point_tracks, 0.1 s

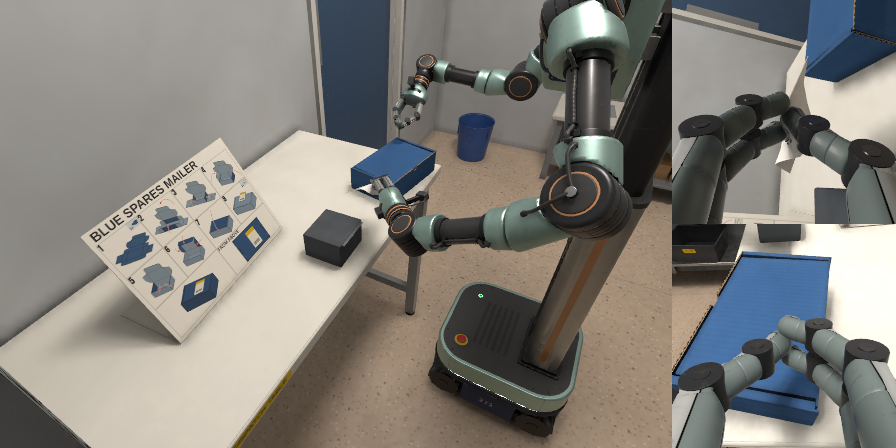R 215 -327 1308, -41 87 -28, -87 -28 41, 0, tips 0 -4 145, 12 4 146, -12 5 146. L 111 -95 1013, -17 -50 85, 28 80 53, 0, tips 0 6 144, 12 -4 146, -12 -5 145. Base. Camera 750, -6 -76 -64
0: (414.1, 93.9, 1.342)
1: (403.9, 123.2, 1.304)
2: (398.2, 122.1, 1.313)
3: (0.000, -0.004, 0.145)
4: (0.012, 0.004, 0.146)
5: (-0.012, 0.005, 0.146)
10: (393.1, 207.5, 0.911)
11: (380.0, 188.8, 1.018)
12: (378.2, 182.0, 1.008)
13: (0.000, 0.006, 0.144)
14: (0.012, -0.004, 0.146)
15: (-0.012, -0.005, 0.145)
base: (0.000, 0.000, 0.000)

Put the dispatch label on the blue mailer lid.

0: (412.8, 94.5, 1.333)
1: (402.6, 124.3, 1.297)
2: (396.8, 123.1, 1.305)
3: (0.000, -0.002, 0.144)
4: (0.012, 0.003, 0.146)
5: (-0.012, 0.004, 0.145)
10: (390.9, 211.7, 0.907)
11: (378.1, 192.1, 1.014)
12: (376.2, 185.3, 1.003)
13: (0.000, -0.008, 0.137)
14: (0.012, 0.007, 0.141)
15: (-0.012, 0.007, 0.140)
base: (0.000, 0.002, 0.000)
